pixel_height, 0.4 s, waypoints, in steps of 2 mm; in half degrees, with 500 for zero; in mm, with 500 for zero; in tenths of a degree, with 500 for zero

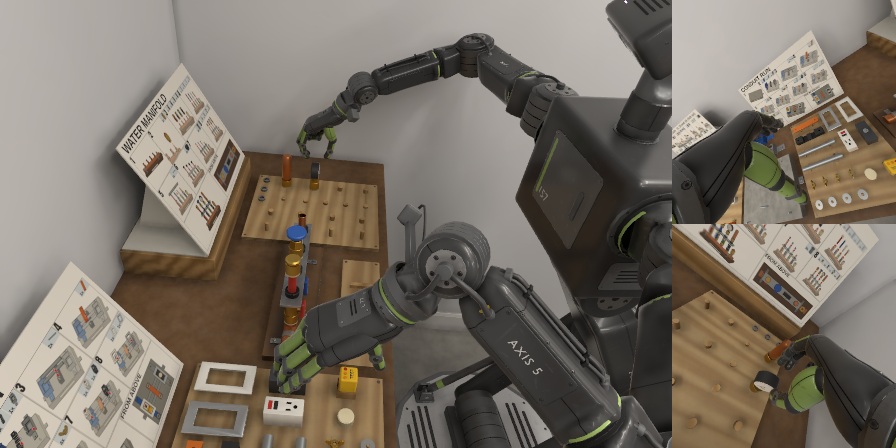R 3 717 1163, 0 100 0, -100 0 6, 38, tips 15 21 124, 24 73 125, 6 73 125, -10 41 66, -21 39 59. L 36 522 357, 0 100 0, 100 0 8, 96, tips 15 12 123, 21 -106 124, 4 -106 125, -13 -107 122, -28 -104 102. Base. Camera 1635, 5 64 77, 100 -8 0

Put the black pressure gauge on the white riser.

R315167437500500500501t500500500i500501500m500499500r500500500l500500500 L331363557500500500500 B500500500
